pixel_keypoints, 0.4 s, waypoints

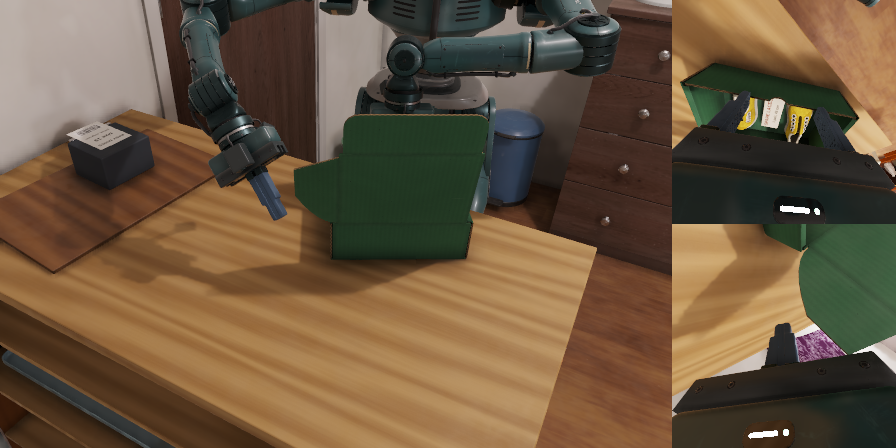R -91 -20 899, 48 88 -2, 84 -47 -29, 0. L 117 -104 1087, -1 88 48, 100 0 1, 90. Base. Camera 653, 1 -80 -59

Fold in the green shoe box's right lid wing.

R428361534459463534468454534 L565335507589425508532425508 B500500500
